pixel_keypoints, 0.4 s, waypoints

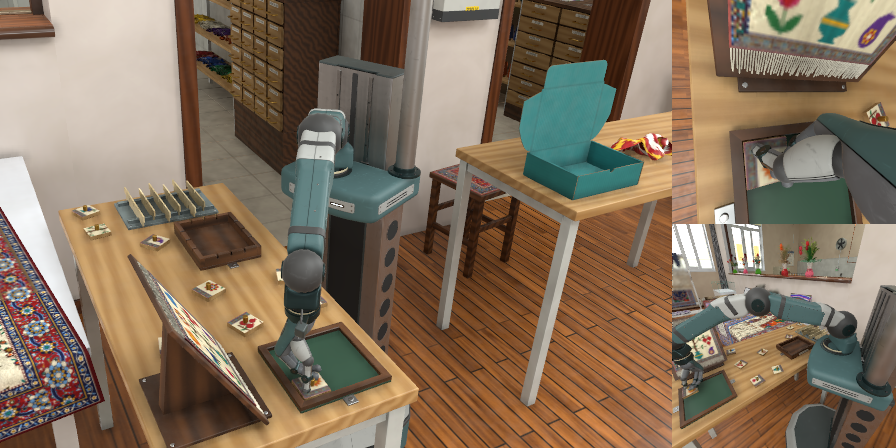R -40 290 1253, 53 79 30, -78 32 54, 0, tips 52 49 116, 20 43 118, 5 41 112. Base. Camera 864, 5 -89 -46

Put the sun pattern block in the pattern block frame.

R443644497t500500500i500501500 B500500500
